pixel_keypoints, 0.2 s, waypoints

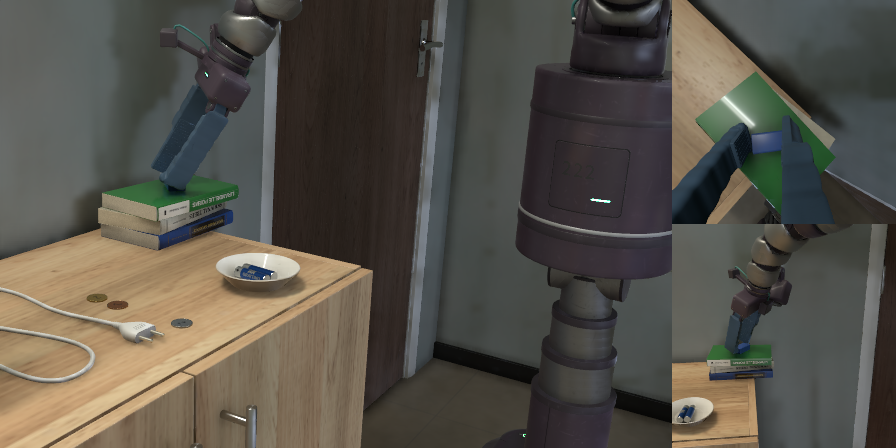R -260 -88 1318, -54 81 24, -36 -48 80, 44. Camera 1200, 5 -96 -28

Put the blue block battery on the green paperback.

R369313500335428495325396504
